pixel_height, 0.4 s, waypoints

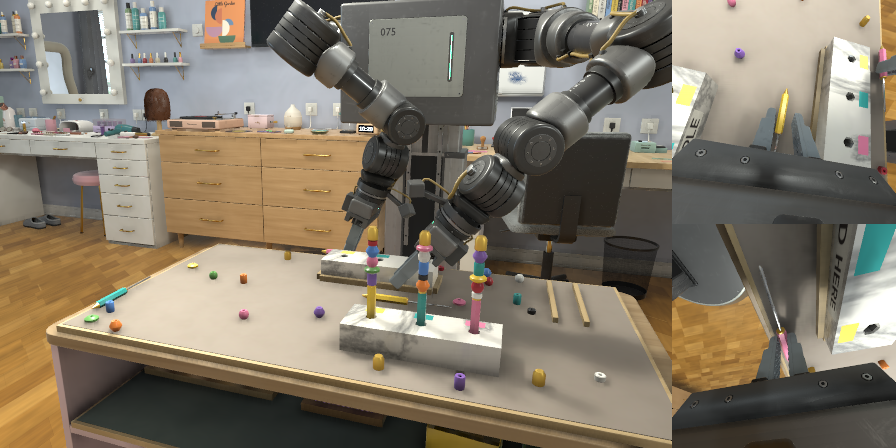R 30 317 1009, -33 94 11, -31 0 -95, 12. L 108 294 784, -60 77 21, 33 0 94, 24. Base. Camera 355, 0 25 97, 100 0 0

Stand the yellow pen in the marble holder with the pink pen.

R359222100486500459497 L400275061 B500500500
